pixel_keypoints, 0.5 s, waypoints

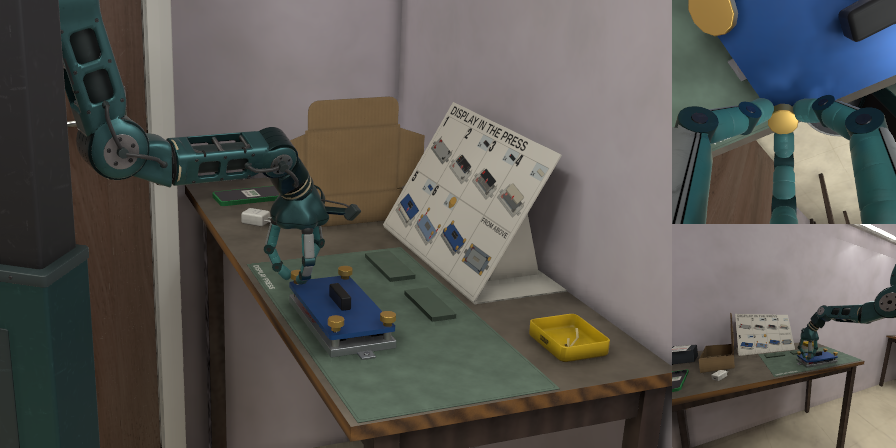R -67 85 1746, -4 94 34, -62 24 -75, 20, tips 0 -19 151, 15 9 151, -15 9 151. Base. Camera 731, 2 -94 -34

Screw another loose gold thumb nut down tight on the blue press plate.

R462472500466567496456572504t500514493i485491492m518488489
